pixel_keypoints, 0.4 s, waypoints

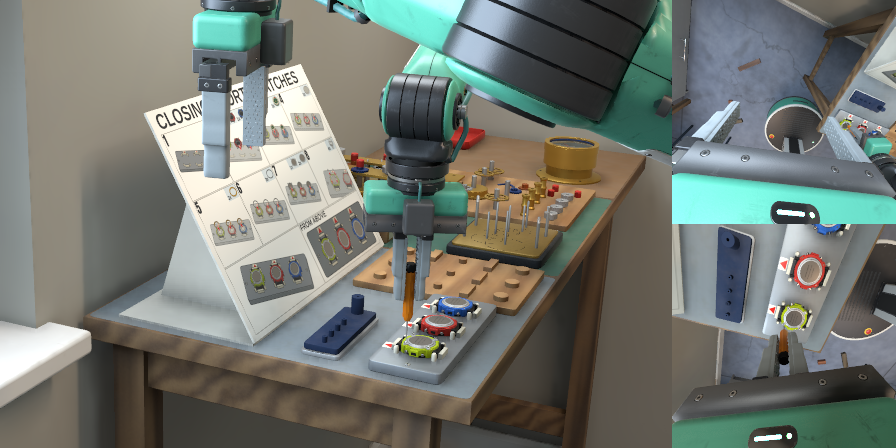R 83 73 1268, -4 95 30, 100 2 6, 11. L -87 -68 981, -4 95 30, 19 -29 94, 110. Base. Camera 545, 4 -95 -30

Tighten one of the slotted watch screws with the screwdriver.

R577443500566597495575590505 L402179500 B500500500
